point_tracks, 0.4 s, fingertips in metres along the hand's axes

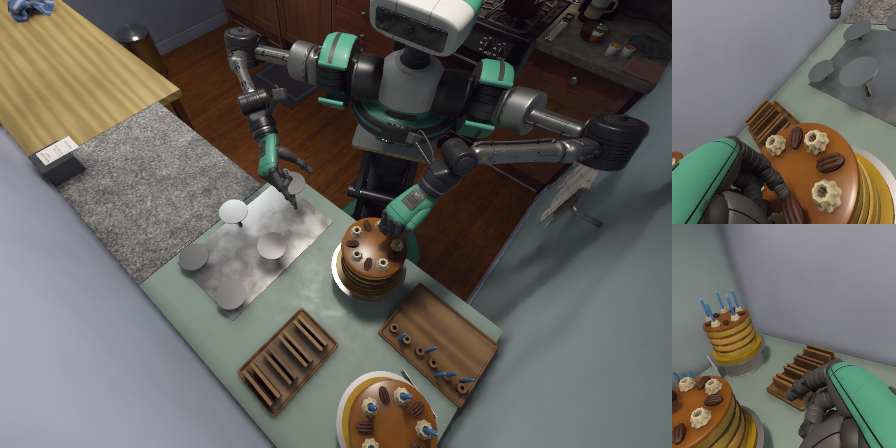R -88 -97 756, 69 58 43, -35 79 -50, 60, tips 15 -5 124, 15 98 125, 6 44 74, -10 40 66, -22 39 60. L 139 7 739, -1 51 86, 83 -48 29, 16, tips 15 -26 124, 16 -70 125, 6 -44 67, -10 -41 60, -22 -40 54. Base. Camera 887, 1 -50 -87
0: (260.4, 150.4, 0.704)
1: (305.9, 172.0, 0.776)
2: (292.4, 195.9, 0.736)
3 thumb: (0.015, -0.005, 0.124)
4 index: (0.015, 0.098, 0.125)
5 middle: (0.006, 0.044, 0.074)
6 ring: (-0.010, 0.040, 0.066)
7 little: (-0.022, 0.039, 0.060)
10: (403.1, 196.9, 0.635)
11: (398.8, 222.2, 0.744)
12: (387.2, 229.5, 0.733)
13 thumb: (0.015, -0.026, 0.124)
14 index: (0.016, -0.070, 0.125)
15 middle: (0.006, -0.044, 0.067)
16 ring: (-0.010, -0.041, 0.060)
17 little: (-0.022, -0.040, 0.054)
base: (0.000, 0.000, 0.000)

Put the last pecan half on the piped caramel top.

0: (260.3, 150.5, 0.704)
1: (305.8, 172.0, 0.776)
2: (292.4, 195.9, 0.736)
3 thumb: (0.015, -0.004, 0.124)
5 middle: (0.006, 0.044, 0.073)
6 ring: (-0.010, 0.040, 0.065)
10: (403.0, 199.2, 0.642)
11: (396.4, 225.4, 0.749)
12: (389.7, 229.7, 0.743)
13 thumb: (0.016, -0.031, 0.124)
14 index: (0.016, -0.065, 0.124)
17 little: (-0.021, -0.040, 0.054)
